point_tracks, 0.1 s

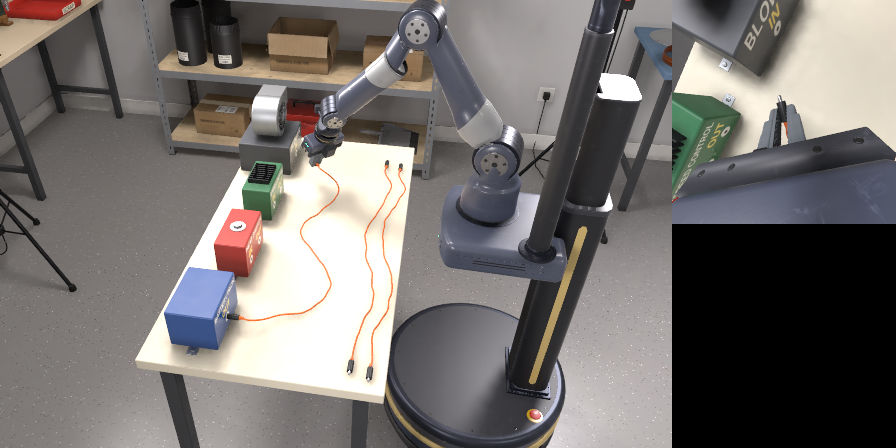R -61 -187 1763, -25 49 83, 82 -35 45, 11. Camera 1824, 1 -79 -62
0: (324.0, 135.0, 1.663)
1: (310.1, 161.6, 1.756)
2: (318.9, 158.3, 1.770)

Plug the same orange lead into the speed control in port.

0: (322.8, 139.0, 1.647)
1: (308.4, 166.4, 1.737)
2: (313.5, 163.8, 1.748)
